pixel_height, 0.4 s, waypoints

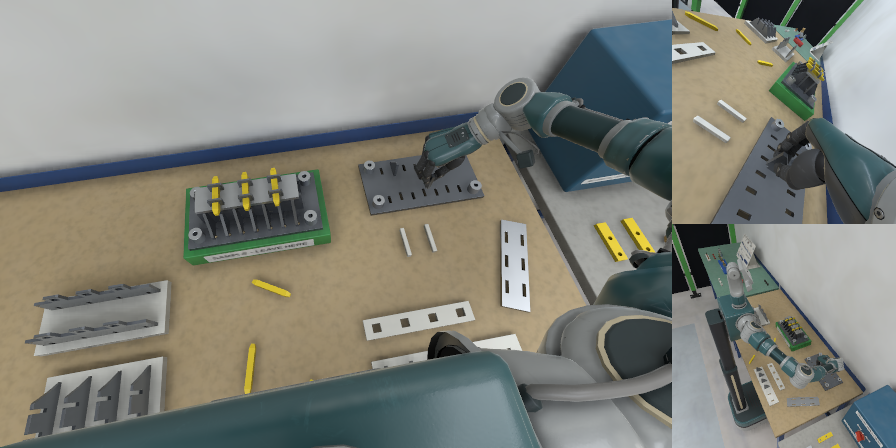R 215 599 410, -10 99 1, -98 -10 -19, 1, tips 15 39 124, 24 55 125, 7 55 125, -10 42 56, -22 42 51. Base. Head -10 64. Camera 676, 0 90 44, 100 0 0

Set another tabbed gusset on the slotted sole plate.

R419155069501500500499t502516494i498493497m499493496r500500500l500500500 E500499
